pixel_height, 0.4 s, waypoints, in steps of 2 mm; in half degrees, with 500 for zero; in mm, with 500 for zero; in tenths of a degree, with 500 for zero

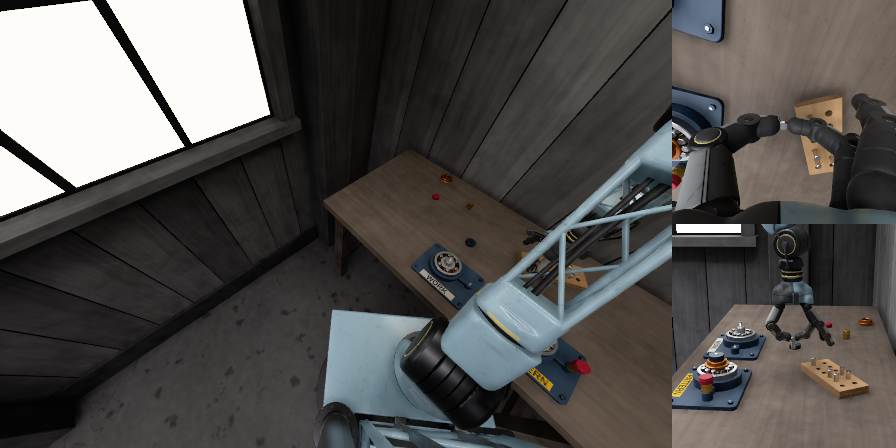R 701 737 353, 1 100 1, 60 -1 80, 7, tips 0 -17 157, 30 96 175, 0 14 159, -30 104 172. Base. Camera 1689, 0 81 58, 100 0 0

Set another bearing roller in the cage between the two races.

R504263481499519500493t500506497i500498501m500491495r500497501 B500500500
